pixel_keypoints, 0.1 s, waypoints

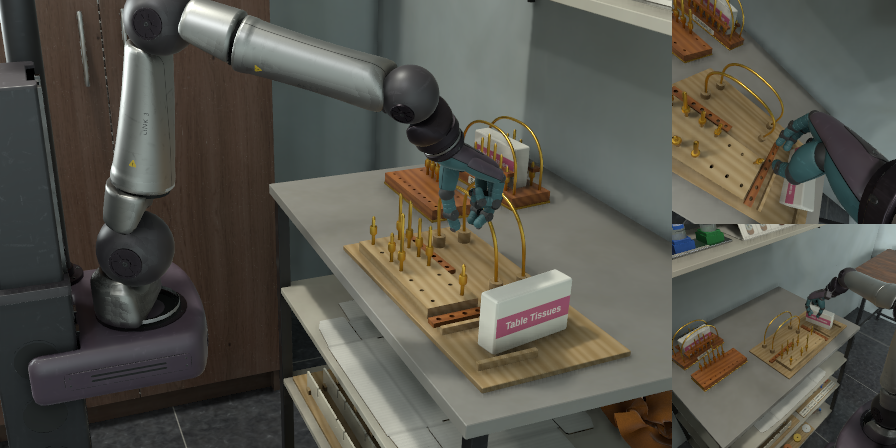R 190 -6 1286, 0 91 40, 89 -19 42, 20, tips 15 29 125, 23 65 126, 7 64 125, -10 41 66, -21 39 60. Base. Camera 668, 0 -91 -41

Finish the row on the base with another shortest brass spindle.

R632390504613510503639502505t500500500i500501500m500500500r500500500l500500500 B500500500
